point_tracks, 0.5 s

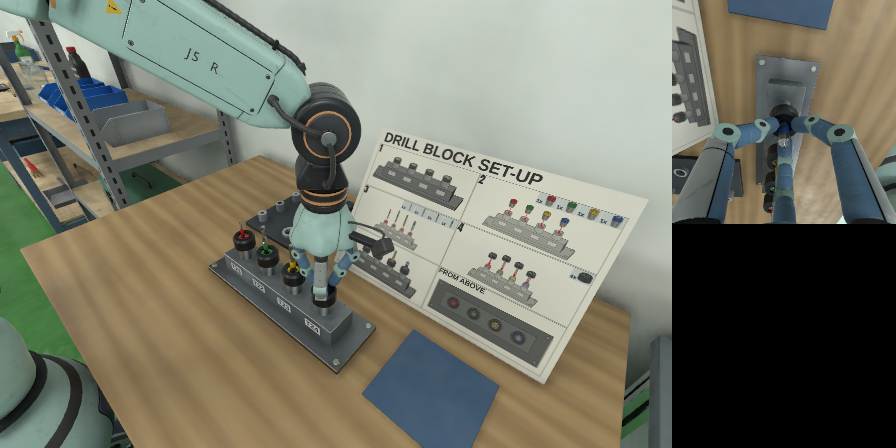R -19 91 492, -2 81 59, -89 25 -37, 18, tips 0 -16 146, 15 10 146, -14 9 146. Base. Camera 481, 1 -80 -59
0: (322.8, 219.2, 0.421)
1: (333.7, 277.1, 0.499)
2: (312.0, 284.8, 0.485)
3: (0.000, -0.016, 0.146)
4: (0.015, 0.010, 0.146)
5: (-0.014, 0.009, 0.146)
base: (0.000, 0.000, 0.000)

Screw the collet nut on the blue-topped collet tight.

0: (323.2, 218.1, 0.421)
1: (330.9, 272.3, 0.506)
2: (315.0, 287.8, 0.479)
3: (0.000, -0.017, 0.146)
4: (0.015, 0.009, 0.147)
5: (-0.018, 0.007, 0.148)
